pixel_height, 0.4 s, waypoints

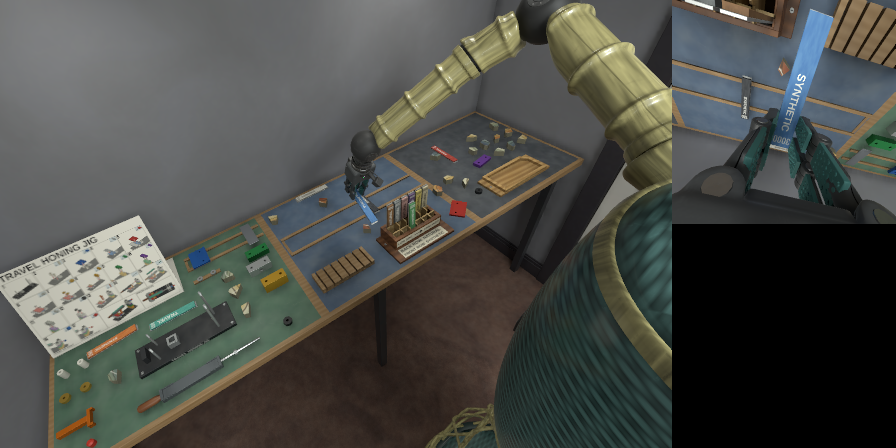R -19 739 897, -19 93 33, -86 0 -50, 24. Base. Camera 954, -8 71 70, 99 11 0

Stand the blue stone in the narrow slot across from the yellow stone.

R401180274548499528492 B500500500
